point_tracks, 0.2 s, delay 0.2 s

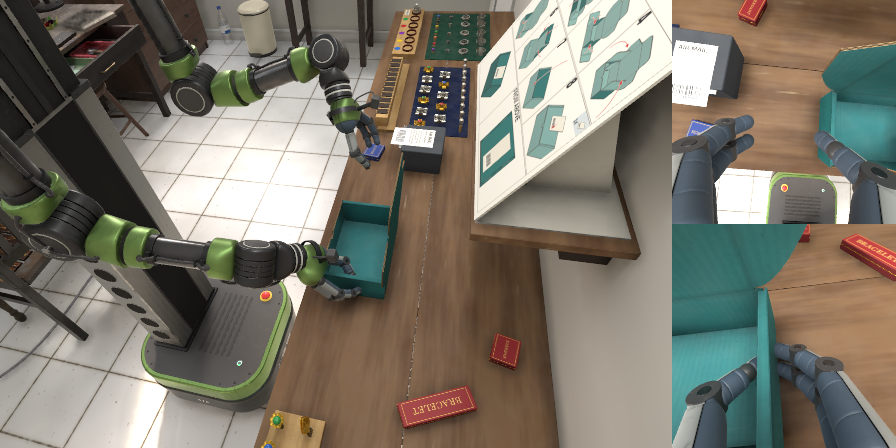R 35 145 864, 74 56 37, -26 75 -61, 4, tips 0 -24 144, 12 -3 145, -12 -3 145. L 79 -176 970, 49 64 59, -23 75 -62, 66, tips 0 42 145, 12 -41 146, -12 -40 146. Base. Camera 1581, -9 -65 -76
0: (308.6, 261.1, 0.820)
1: (352.5, 285.8, 0.871)
2: (349.9, 295.1, 0.856)
3: (0.000, -0.024, 0.144)
4: (0.012, -0.003, 0.145)
5: (-0.012, -0.003, 0.145)
10: (344.0, 110.6, 0.899)
11: (364.6, 162.1, 0.943)
12: (370.9, 139.4, 0.996)
13: (0.000, 0.042, 0.145)
14: (0.012, -0.041, 0.146)
15: (-0.012, -0.040, 0.146)
base: (0.000, 0.000, 0.000)

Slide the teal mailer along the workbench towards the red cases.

0: (311.3, 261.7, 0.818)
1: (355.0, 287.1, 0.868)
2: (352.8, 295.0, 0.856)
3: (0.000, -0.003, 0.136)
4: (0.012, -0.019, 0.135)
5: (-0.012, -0.019, 0.135)
10: (343.8, 110.6, 0.899)
11: (364.3, 162.1, 0.943)
12: (370.8, 139.3, 0.997)
13: (0.000, 0.043, 0.145)
15: (-0.012, -0.041, 0.147)
